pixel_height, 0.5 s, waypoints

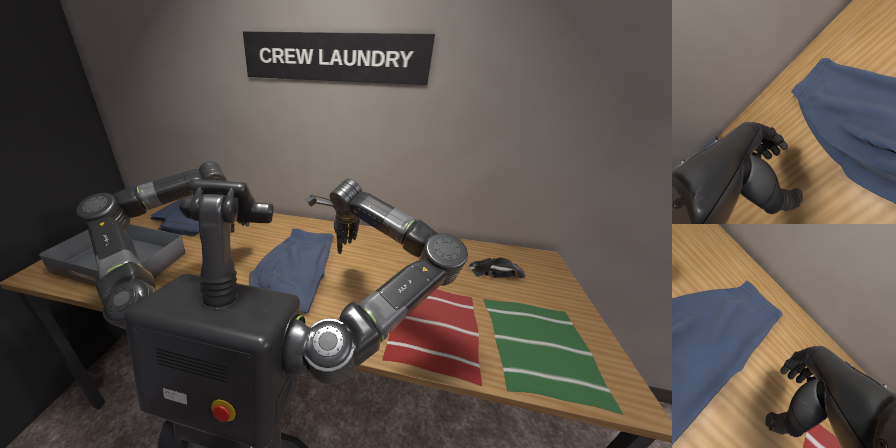R 27 563 842, -2 98 -18, 11 18 98, 59, tips 15 10 125, 21 84 126, 4 84 126, -13 84 122, -28 87 110. L -338 563 955, -7 98 -17, -36 -18 -92, 60, tips 15 -9 124, 21 -85 126, 4 -84 125, -13 -84 121, -28 -87 110. Base. Camera 733, 1 50 87, 100 -2 0

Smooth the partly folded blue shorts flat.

R339244174501500500501t500501500i500499500m500499500r500499500l500500500 L237224174501500500501t500500500i500500500m500500500r500500500l500500500 B390500501
